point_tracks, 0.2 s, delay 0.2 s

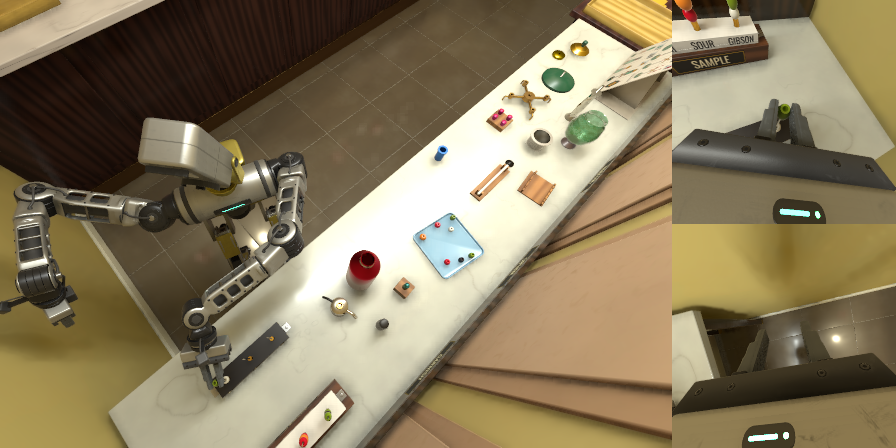R -759 256 877, -34 59 73, -67 -70 26, 45. L -320 420 833, 13 95 27, -98 17 -11, 17. Base. Camera 1905, 4 -38 -92
0: (49.3, 296.2, 0.789)
1: (68.7, 323.5, 0.868)
2: (58.3, 305.5, 0.885)
10: (203.5, 342.8, 0.800)
11: (207.5, 382.8, 0.831)
12: (221.7, 379.8, 0.835)
base: (0.000, 0.000, 0.000)

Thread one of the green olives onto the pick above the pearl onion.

0: (49.3, 296.6, 0.789)
1: (68.7, 323.8, 0.868)
2: (58.3, 305.8, 0.885)
10: (203.7, 343.2, 0.801)
11: (205.3, 383.3, 0.832)
12: (224.4, 379.2, 0.837)
